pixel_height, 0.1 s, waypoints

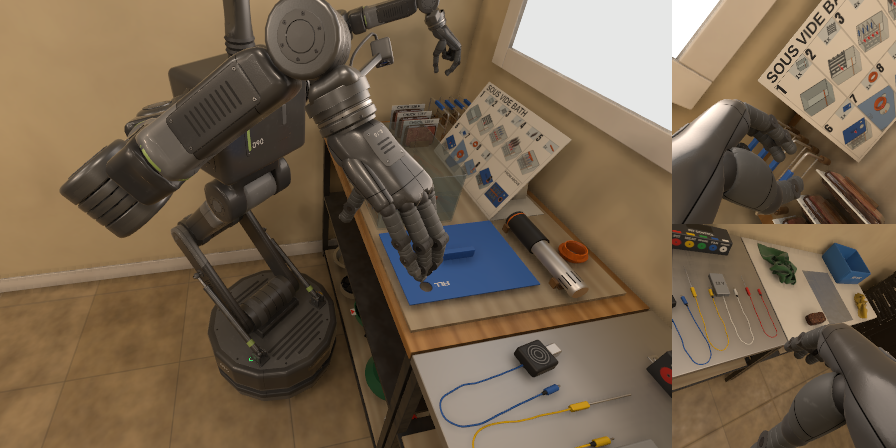R 70 291 314, -1 100 0, 78 0 -62, 96, tips 15 -12 123, 21 106 124, 4 106 125, -13 107 122, -28 104 102. L 382 412 1291, -8 100 0, -99 -8 11, 22, tips 15 -28 124, 24 -66 126, 7 -65 125, -10 -40 66, -21 -39 59. Base. Camera 719, 2 66 75, 100 -4 0

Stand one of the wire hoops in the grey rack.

R385234428500500500500 L442080247501480495499t500500500i500500500m500500500r500500500l500500500 B500500500
